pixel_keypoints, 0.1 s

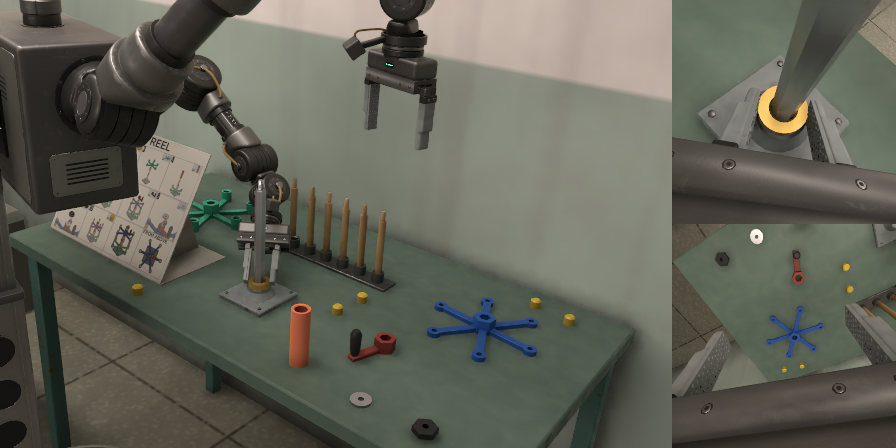R 94 -147 1136, -6 91 40, -61 -35 71, 110. L -161 113 1511, -5 88 -48, -100 -6 0, 44. Base. Camera 766, 6 -91 -40

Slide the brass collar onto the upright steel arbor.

R565247500 L429504500403577500442581500 B500500500
